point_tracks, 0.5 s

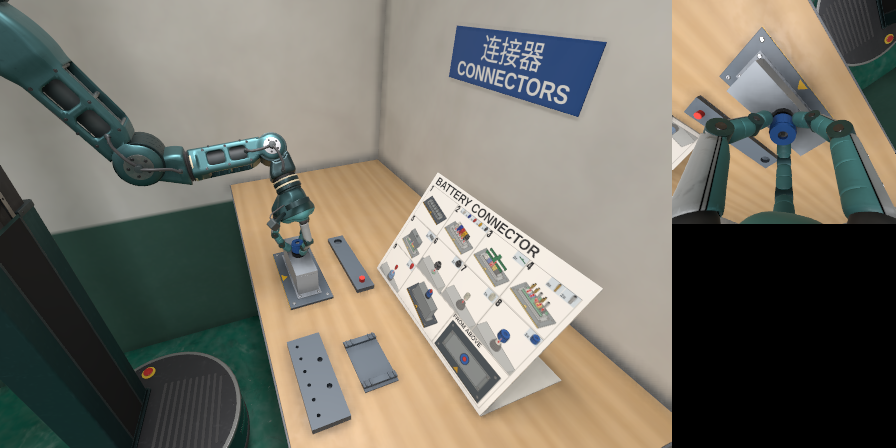R -99 53 859, 1 82 57, -63 -43 64, 30, tips 0 -25 153, 18 10 154, -22 13 153. Base. Camera 1432, -2 -83 -56
0: (291.7, 203.2, 0.790)
1: (301.5, 248.6, 0.842)
2: (290.5, 239.2, 0.875)
3: (0.000, -0.025, 0.153)
4: (0.018, 0.010, 0.154)
5: (-0.022, 0.013, 0.153)
base: (0.000, 0.000, 0.000)

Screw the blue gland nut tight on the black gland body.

0: (292.2, 202.7, 0.791)
1: (293.4, 246.9, 0.848)
2: (300.1, 240.1, 0.870)
3: (0.000, -0.010, 0.148)
4: (0.001, 0.001, 0.144)
5: (-0.005, 0.003, 0.145)
